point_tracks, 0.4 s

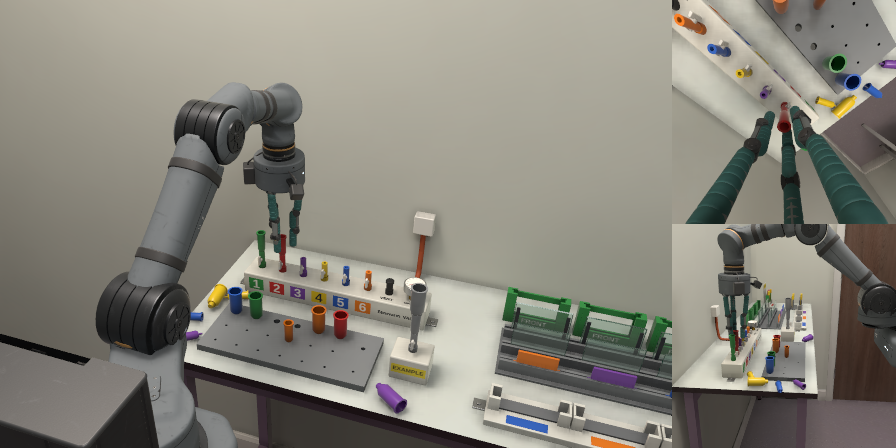R -114 35 1318, -1 86 52, -37 48 -80, 29. Base. Camera 1641, 2 -87 -50
0: (279.4, 189.3, 1.256)
1: (286.3, 233.8, 1.338)
2: (276.0, 245.5, 1.298)
base: (0.000, 0.000, 0.000)

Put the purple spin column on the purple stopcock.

0: (278.9, 183.7, 1.250)
1: (285.9, 228.8, 1.332)
2: (275.5, 240.3, 1.292)
